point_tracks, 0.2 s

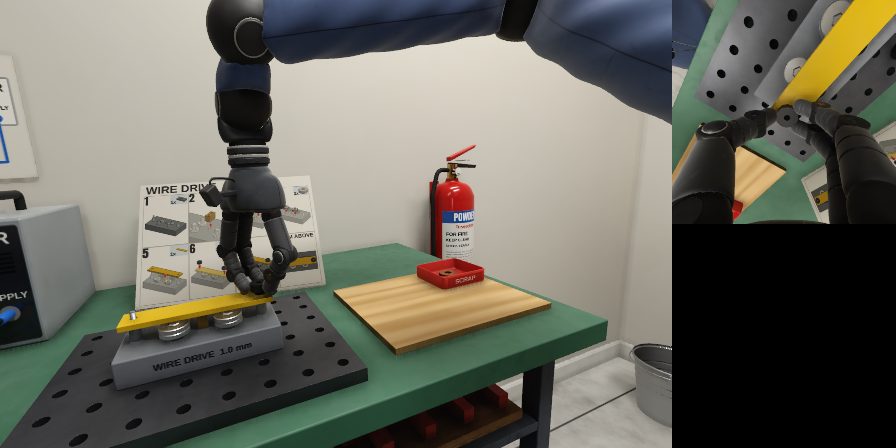R -119 88 505, 5 98 18, -83 -6 56, 19, tips 0 -20 175, 15 21 178, -15 20 178. Base. Camera 266, -6 -98 -18
0: (252.4, 203.3, 0.483)
1: (268.3, 280.7, 0.494)
2: (251.3, 276.9, 0.515)
3: (0.000, -0.020, 0.175)
4: (0.015, 0.021, 0.178)
5: (-0.015, 0.020, 0.178)
base: (0.000, 0.000, 0.000)

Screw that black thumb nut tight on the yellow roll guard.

0: (251.9, 201.1, 0.484)
1: (269.5, 278.3, 0.495)
2: (249.3, 275.0, 0.515)
3: (0.000, -0.023, 0.175)
4: (0.015, 0.024, 0.177)
5: (-0.015, 0.023, 0.177)
